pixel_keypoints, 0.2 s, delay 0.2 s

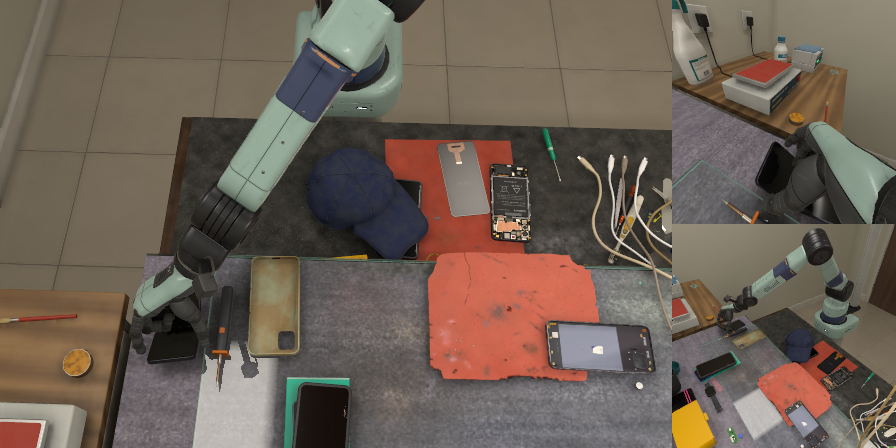R -247 180 950, 6 83 55, -99 10 -5, 54, tips 15 0 125, 15 94 126, 6 44 74, -10 40 66, -22 39 60. Camera 975, 0 -44 -90

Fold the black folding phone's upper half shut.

R320593503364680504312689504t500500500i500501500m500500500r500500499l500500500
